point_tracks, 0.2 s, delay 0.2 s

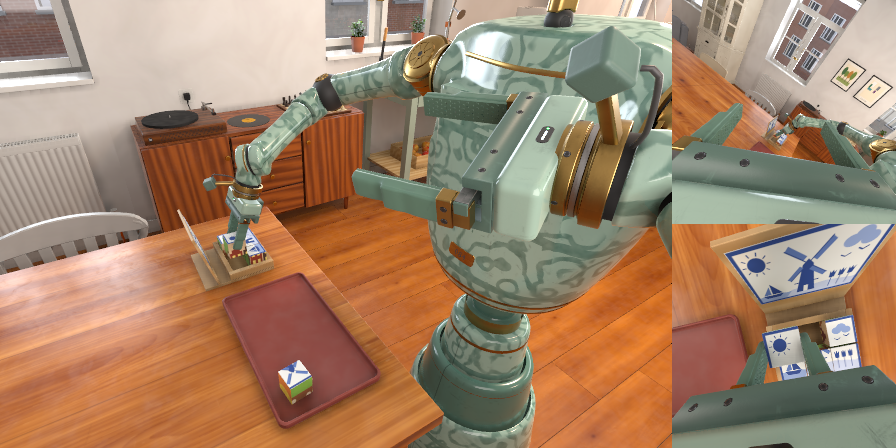R -252 38 968, -30 88 36, -50 -47 73, 44. L 60 -71 333, -79 -27 56, 57 -66 49, 110. Base. Camera 649, 0 -85 -53
0: (244.3, 194.1, 0.926)
1: (237.7, 244.6, 0.945)
2: (229.7, 231.9, 0.992)
10: (561.2, 166.6, 0.266)
11: (439.0, 101.5, 0.364)
12: (364.8, 187.2, 0.301)
base: (0.000, 0.000, 0.000)

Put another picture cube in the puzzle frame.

0: (246.3, 200.2, 0.939)
1: (238.9, 248.8, 0.961)
2: (232.1, 238.1, 1.000)
10: (561.2, 166.8, 0.266)
11: (439.0, 101.6, 0.364)
12: (364.7, 187.3, 0.301)
